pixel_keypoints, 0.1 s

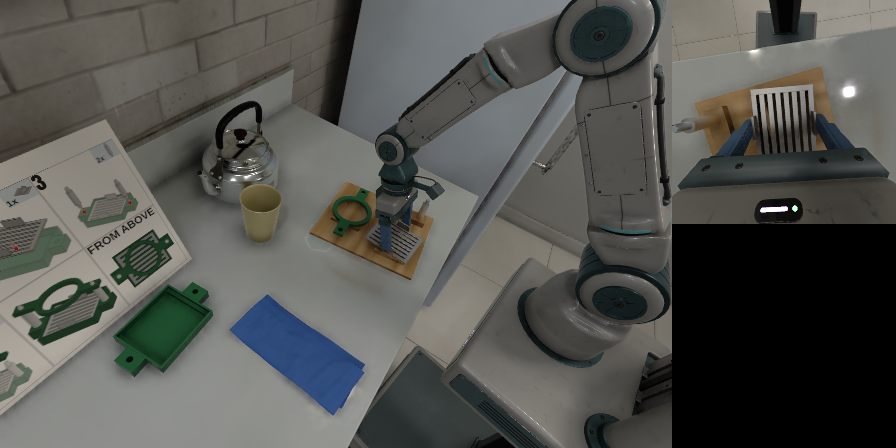R 141 21 843, 9 79 61, -57 54 -62, 89. Camera 646, 16 -66 -73

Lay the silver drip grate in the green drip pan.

R561440487570489485550525492
